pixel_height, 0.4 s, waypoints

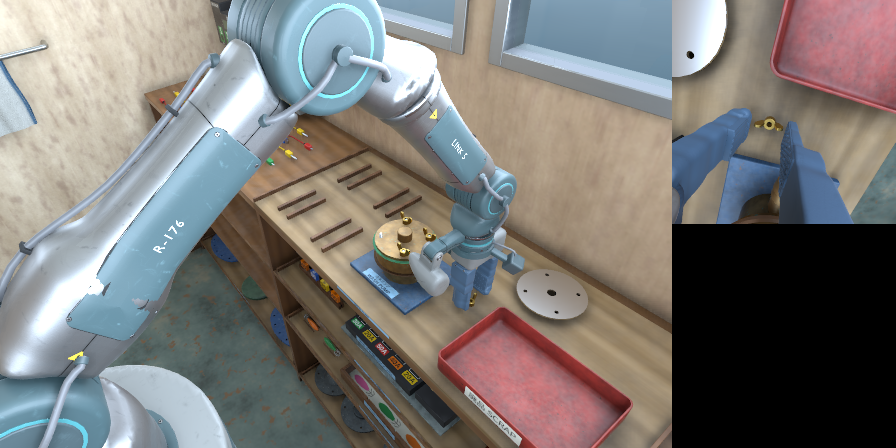R 177 642 542, -1 100 0, -82 0 -58, 38. Base. Camera 676, -5 64 77, 100 8 0

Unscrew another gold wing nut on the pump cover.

R459253130500540500500 B500500500
